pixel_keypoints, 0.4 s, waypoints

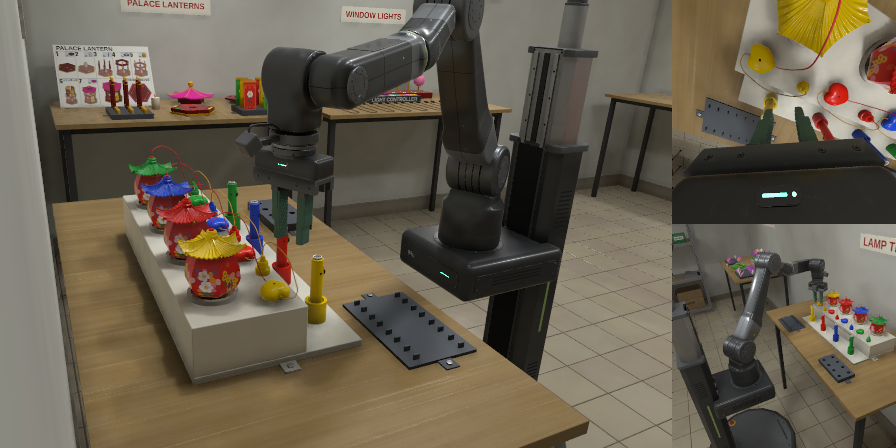R -66 12 852, -5 94 34, -83 -23 51, 30. Base. Camera 460, 5 -94 -34

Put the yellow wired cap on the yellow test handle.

R431390500447511513414507489
